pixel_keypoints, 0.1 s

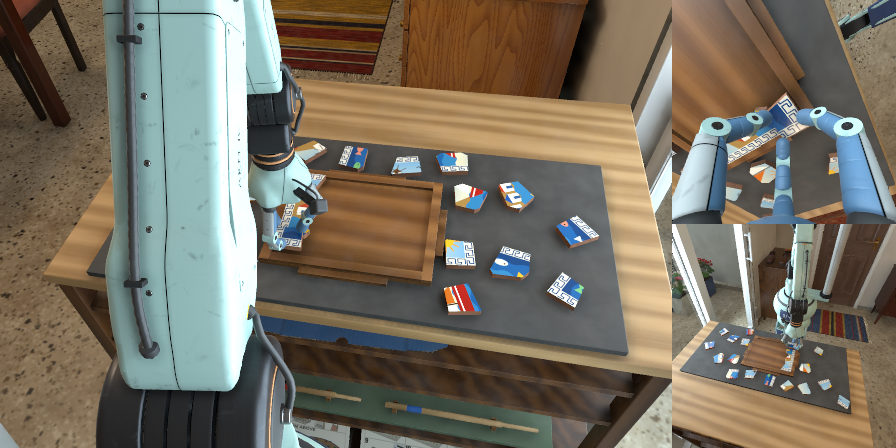R -79 7 882, 4 66 75, -97 20 -12, 35, tips 0 -24 145, 22 12 146, -23 12 146. Base. Camera 718, -5 -66 -75

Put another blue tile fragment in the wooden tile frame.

R440425501462504500437512502t500503499i492496497m508497498 B500500500
